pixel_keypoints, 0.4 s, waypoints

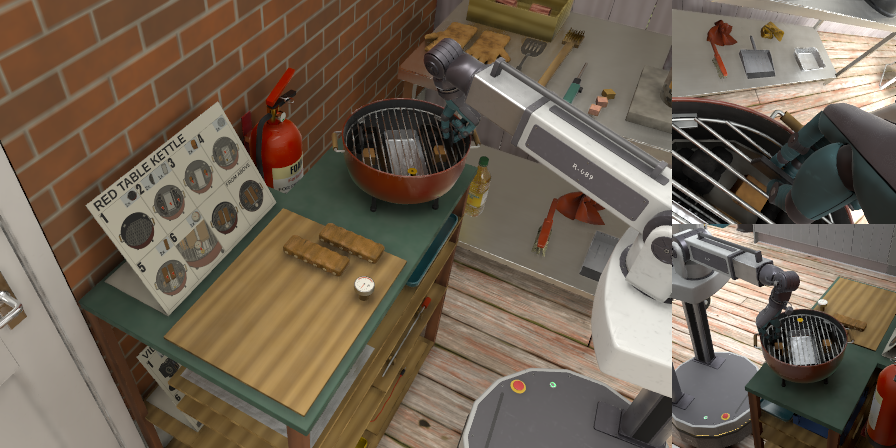R 286 -222 1523, -28 69 66, 96 13 26, 6, tips 15 37 122, 24 58 122, 5 58 123, -8 29 64, -17 30 57. Base. Camera 1981, 1 -70 -71

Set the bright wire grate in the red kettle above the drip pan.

R634306500606363499620367501t500495500i500505501m500505500r499501510l500500507
